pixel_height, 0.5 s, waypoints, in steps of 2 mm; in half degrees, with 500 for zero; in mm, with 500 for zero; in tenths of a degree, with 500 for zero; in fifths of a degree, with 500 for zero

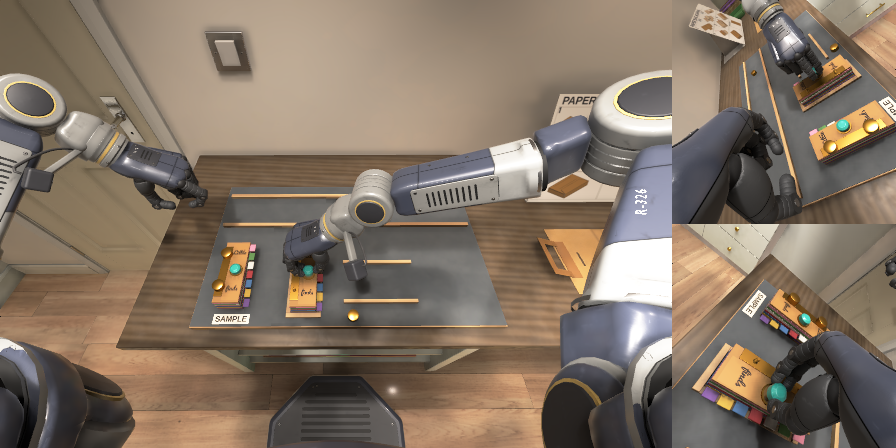R -58 514 255, 0 100 0, -100 0 0, 14, tips 15 31 124, 24 60 125, 6 61 126, -10 42 56, -22 42 51. L -294 410 333, 0 100 0, -100 0 -9, 13, tips 17 -28 106, 17 -67 107, 6 -44 74, -10 -40 66, -21 -39 60. Base. Head 0 54. Camera 1478, 0 81 58, 100 0 0

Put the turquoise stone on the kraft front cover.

R307269479500499500486t501514496i499494498m500493497r500500500l500500500 L184207534500501500501t500500500i501500500m500500500r500500500l500500500 B500500500
